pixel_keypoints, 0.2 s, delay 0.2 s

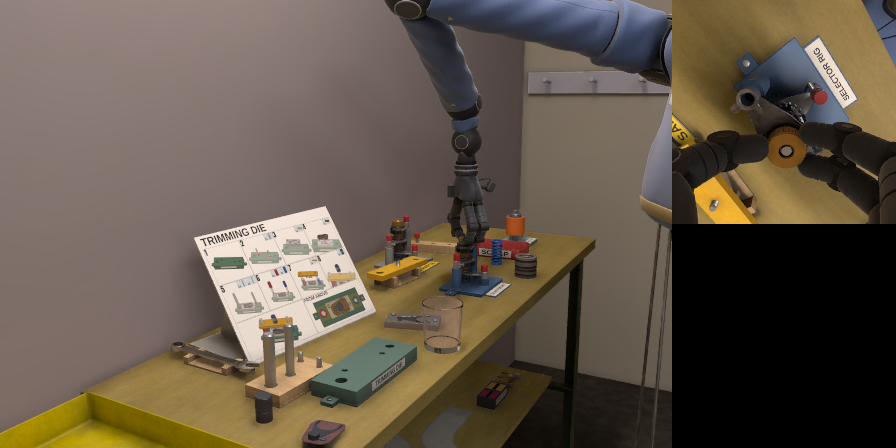R 339 47 1841, 2 98 19, 29 18 -94, 24, tips 0 -24 158, 15 22 159, -15 23 160. Base. Camera 573, -3 -98 -22

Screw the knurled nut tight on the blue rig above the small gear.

R629458499628524495625527504t500505497i500496498m500494498 B500500500
